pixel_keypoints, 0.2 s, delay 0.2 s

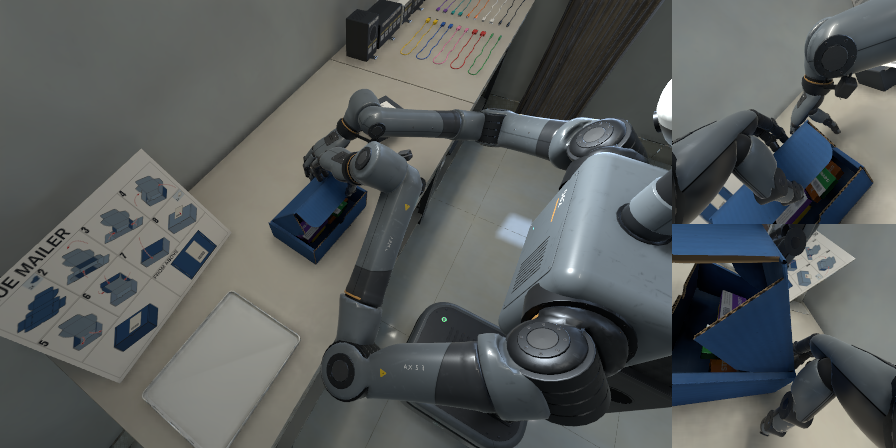R -23 -147 953, -1 57 82, -96 23 -17, 84, tips 17 -3 124, 28 97 125, 6 97 125, -17 96 121. L 5 -106 781, -9 41 91, 63 73 -27, 59, tips 16 -7 124, 27 -85 125, 6 -81 124, -15 -77 121. Base. Camera 1565, -4 -55 -84

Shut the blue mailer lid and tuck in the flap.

R491377500507420500476430501t500500500i500499500m500500500r500500500 L509392507523464486494424511t500513499i501488500m500485500r499483500 B500500500
